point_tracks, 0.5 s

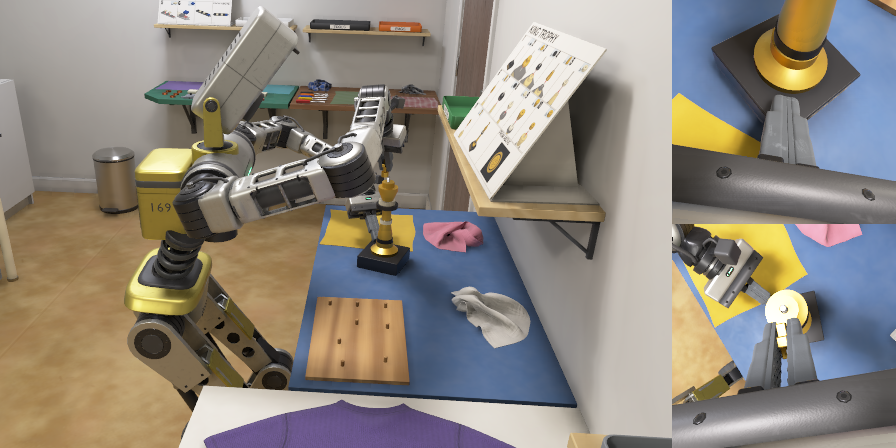R 121 -144 1482, 18 61 77, 91 19 -36, 7. L 109 35 1655, 23 88 -41, -95 11 -29, 0. Base. Camera 751, 2 -91 -41
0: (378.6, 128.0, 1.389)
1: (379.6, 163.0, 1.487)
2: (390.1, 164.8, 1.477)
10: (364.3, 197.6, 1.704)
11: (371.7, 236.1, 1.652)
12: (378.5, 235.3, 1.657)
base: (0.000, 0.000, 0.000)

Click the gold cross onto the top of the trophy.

0: (382.2, 126.9, 1.409)
1: (384.2, 161.9, 1.505)
2: (392.0, 163.1, 1.498)
10: (364.0, 199.8, 1.706)
11: (370.2, 238.7, 1.655)
12: (378.5, 237.8, 1.662)
